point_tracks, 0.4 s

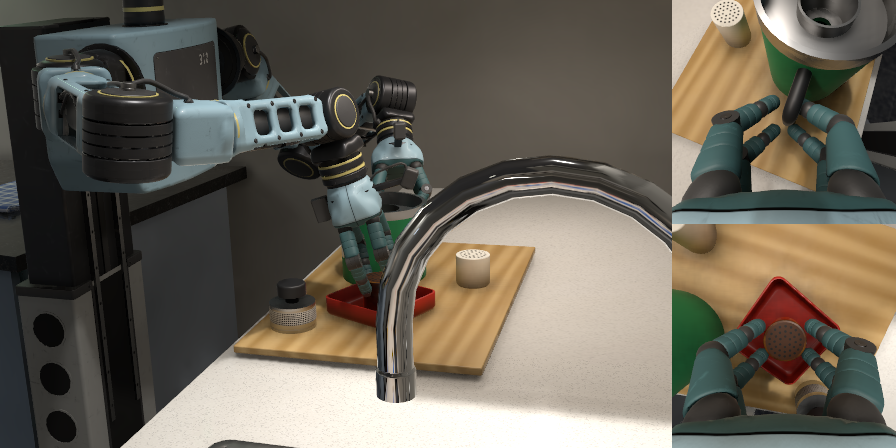R 57 67 1269, 32 92 22, -8 26 -96, 40, tips 19 -27 131, 19 29 131, -19 29 131, -19 -26 131. L 104 -10 1506, 6 91 -42, -100 5 -2, 8, tips 18 12 131, 19 -12 131, -19 -12 131, -19 12 131. Camera 473, -4 -96 -27
0: (349.0, 189.2, 1.242)
1: (378.7, 266.8, 1.298)
2: (377.1, 280.7, 1.240)
3: (0.019, -0.027, 0.131)
4: (0.019, 0.029, 0.131)
5: (-0.019, 0.029, 0.131)
6: (-0.019, -0.026, 0.131)
10: (395.1, 149.8, 1.556)
11: (392.6, 217.3, 1.506)
12: (410.2, 216.3, 1.506)
13: (0.018, 0.012, 0.131)
14: (0.019, -0.012, 0.131)
15: (-0.019, -0.012, 0.131)
16: (-0.019, 0.012, 0.131)

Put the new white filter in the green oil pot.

0: (364.3, 124.9, 1.235)
1: (392.6, 204.0, 1.300)
2: (391.4, 219.0, 1.224)
3: (0.018, -0.037, 0.131)
4: (0.019, 0.037, 0.131)
5: (-0.019, 0.037, 0.131)
6: (-0.019, -0.037, 0.131)
10: (395.0, 149.8, 1.556)
11: (392.6, 217.2, 1.506)
12: (410.0, 216.3, 1.506)
16: (-0.019, 0.011, 0.131)
